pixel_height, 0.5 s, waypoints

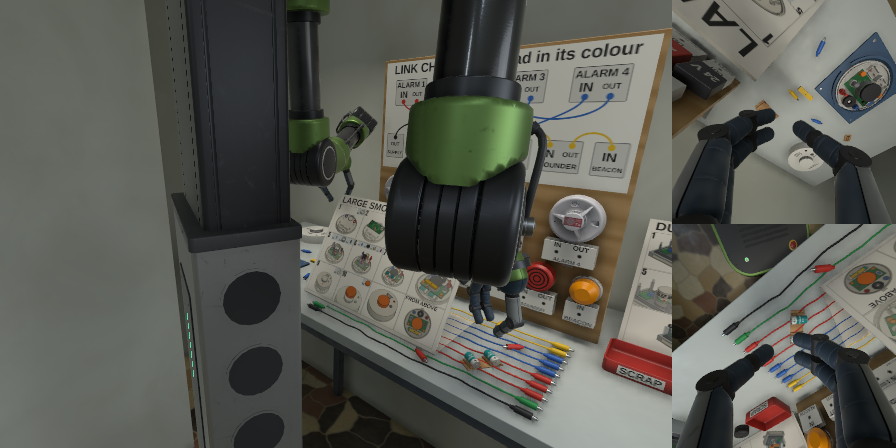R 284 342 584, 5 98 20, -29 -17 94, 21, tips 0 -20 145, 12 18 147, -12 18 146. L 5 231 1125, 2 99 12, -99 1 11, 19, tips 0 18 145, 12 -18 146, -12 -18 146. Base. Camera 474, 0 27 96, 100 -1 0

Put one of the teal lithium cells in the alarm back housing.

R494322116525594508500t500500501i500500500m500500500 L370179315539532486502t500501501i500499501m500499501 B500500500
